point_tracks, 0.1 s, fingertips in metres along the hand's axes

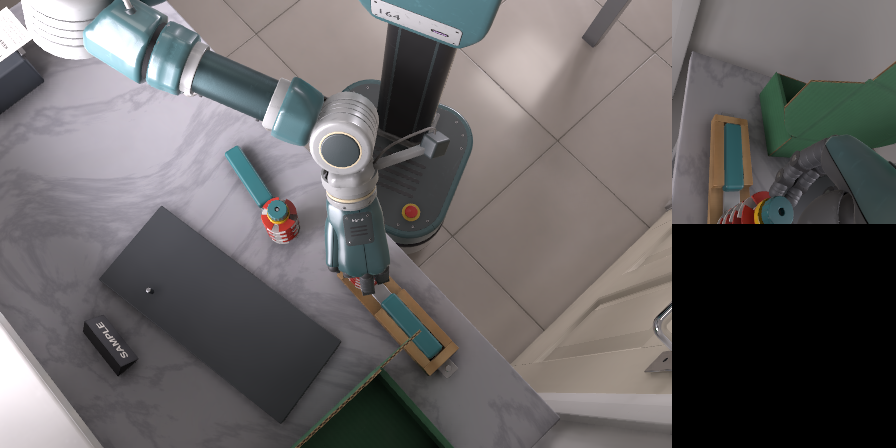R 44 46 861, 2 25 97, 15 96 -25, 20, tips 14 30 124, 24 64 125, 6 65 125, -10 41 61, -21 40 56. Camera 981, -1 -25 -97
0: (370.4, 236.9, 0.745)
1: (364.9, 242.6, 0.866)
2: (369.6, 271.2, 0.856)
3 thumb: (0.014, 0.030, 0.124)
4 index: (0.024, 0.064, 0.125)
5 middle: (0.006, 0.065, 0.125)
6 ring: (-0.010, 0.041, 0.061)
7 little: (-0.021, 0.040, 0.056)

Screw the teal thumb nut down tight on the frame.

0: (370.7, 237.3, 0.745)
1: (370.5, 248.4, 0.864)
2: (364.7, 265.4, 0.858)
3 thumb: (0.016, 0.038, 0.122)
4 index: (0.023, 0.060, 0.124)
5 middle: (0.006, 0.062, 0.123)
6 ring: (-0.010, 0.041, 0.060)
7 little: (-0.021, 0.040, 0.054)
